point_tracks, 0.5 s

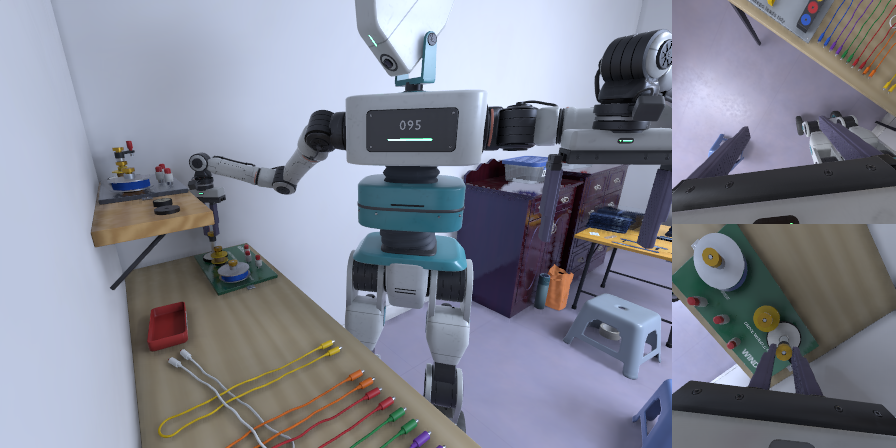R -465 29 1210, 3 95 32, -98 -3 18, 28. L 417 19 524, 3 95 32, -96 -6 27, 128. Base. Camera 515, -3 -95 -32
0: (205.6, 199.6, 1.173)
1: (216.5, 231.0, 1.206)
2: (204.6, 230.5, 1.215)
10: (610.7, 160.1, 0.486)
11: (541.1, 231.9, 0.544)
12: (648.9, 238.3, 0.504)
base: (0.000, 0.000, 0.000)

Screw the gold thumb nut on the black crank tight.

0: (205.4, 199.4, 1.172)
1: (217.5, 230.8, 1.205)
2: (203.1, 230.4, 1.214)
10: (610.8, 160.1, 0.485)
11: (541.1, 231.9, 0.544)
12: (648.9, 238.4, 0.503)
